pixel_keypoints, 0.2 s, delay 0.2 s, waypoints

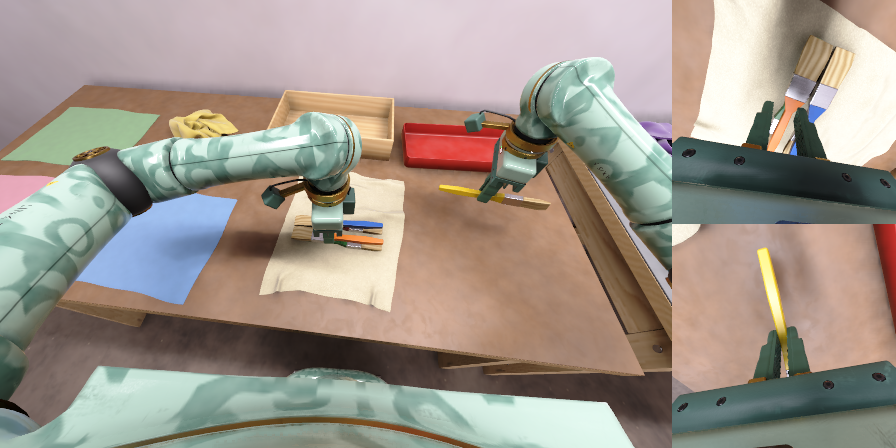R 309 -63 501, 2 53 85, 40 -78 49, 9. L -14 13 484, 0 54 84, -2 -84 53, 26. Base. Camera 480, 0 -54 -84

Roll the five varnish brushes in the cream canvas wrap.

R670389490635464495637452489 L478455481481498485484528485 B500500500
